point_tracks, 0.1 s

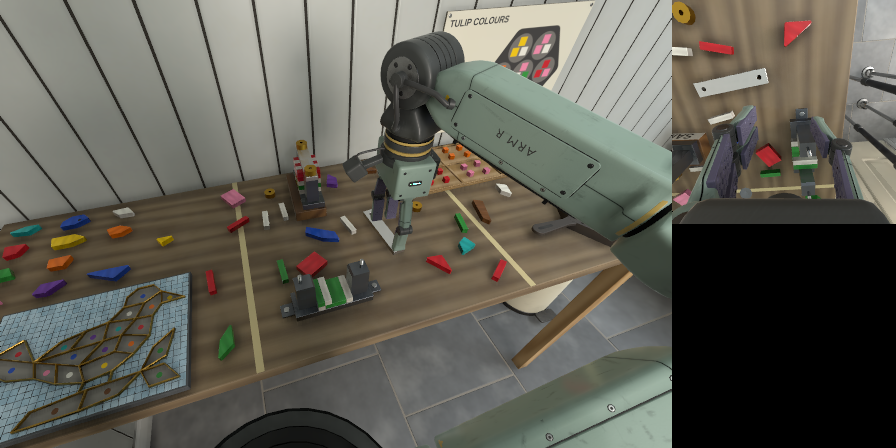R 93 3 514, -1 71 71, 22 69 -69, 62. Base. Camera 486, 0 -71 -71
0: (402.2, 164.8, 0.429)
1: (382.4, 208.7, 0.543)
2: (399.2, 242.8, 0.486)
base: (0.000, 0.000, 0.000)

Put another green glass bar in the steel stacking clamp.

0: (426.9, 161.5, 0.460)
1: (404.6, 203.7, 0.573)
2: (421.2, 235.5, 0.516)
